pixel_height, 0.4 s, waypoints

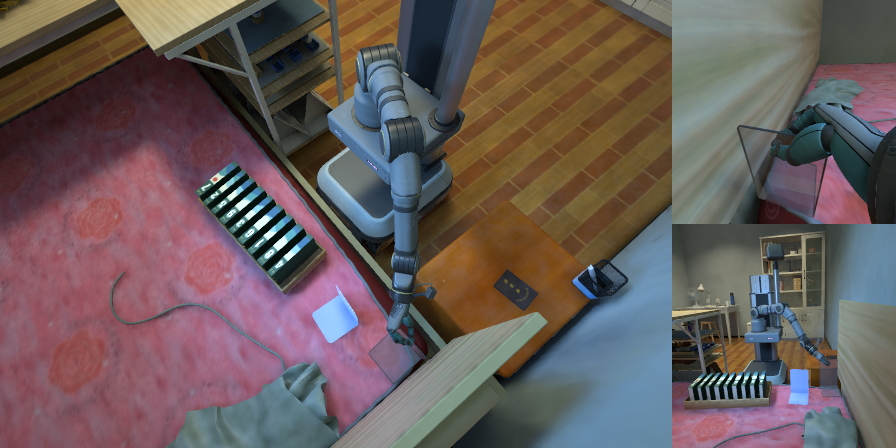R 119 950 66, 46 64 -61, -80 0 -60, 0, tips 13 34 104, 18 42 105, 4 43 105. Base. Camera 1135, -7 92 40, 100 8 0

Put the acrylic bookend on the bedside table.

R406323269t505532480i497478487m500487492
